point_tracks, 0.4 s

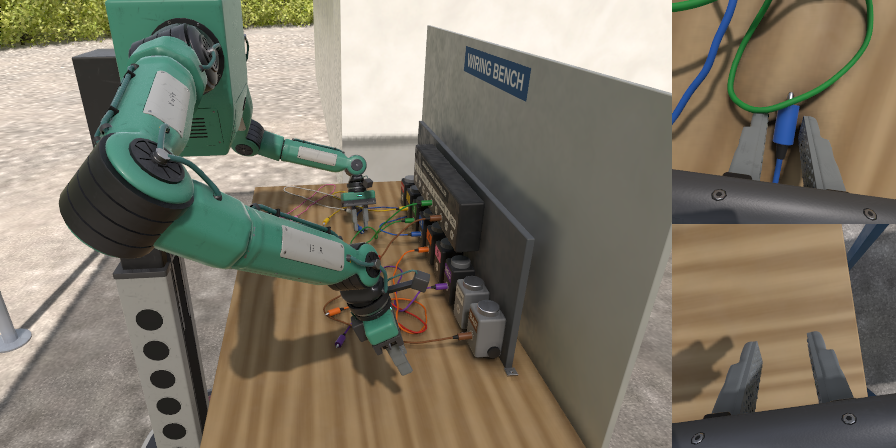R 114 233 847, 43 80 42, 8 43 -90, 36. L 85 10 1668, 10 99 3, -98 10 -19, 25. Base. Camera 755, -2 -90 -44
0: (372.8, 307.0, 0.797)
1: (397.6, 346.5, 0.873)
2: (404.0, 368.5, 0.822)
10: (356.5, 190.9, 1.665)
11: (353.6, 226.6, 1.664)
12: (366.3, 225.3, 1.673)
base: (0.000, 0.000, 0.000)

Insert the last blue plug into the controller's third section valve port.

0: (372.8, 306.8, 0.797)
1: (397.6, 346.4, 0.873)
2: (404.0, 368.3, 0.822)
10: (356.5, 191.0, 1.666)
11: (356.8, 226.4, 1.667)
12: (363.0, 225.7, 1.671)
